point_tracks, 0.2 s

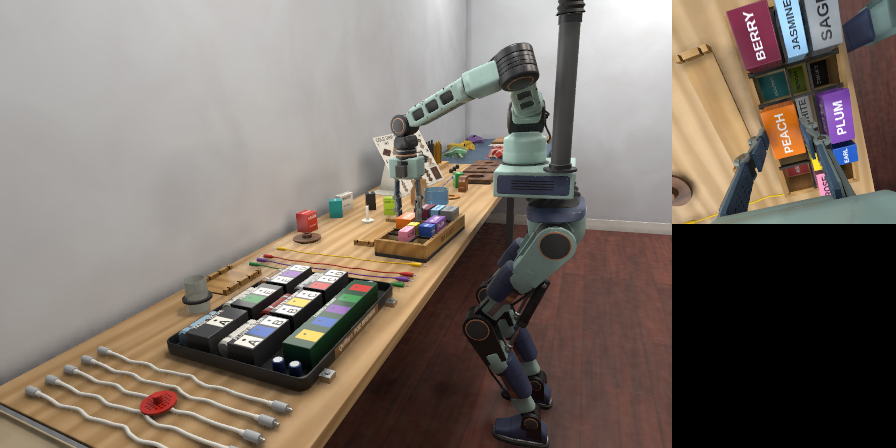R 230 -30 1438, 8 96 27, 84 8 -54, 51. Base. Camera 1235, -7 -96 -28
0: (406.2, 176.2, 1.406)
1: (397.4, 212.8, 1.457)
2: (418.2, 214.3, 1.419)
base: (0.000, 0.000, 0.000)

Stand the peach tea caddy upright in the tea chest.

0: (406.2, 177.9, 1.407)
1: (395.8, 214.2, 1.462)
2: (419.7, 216.1, 1.418)
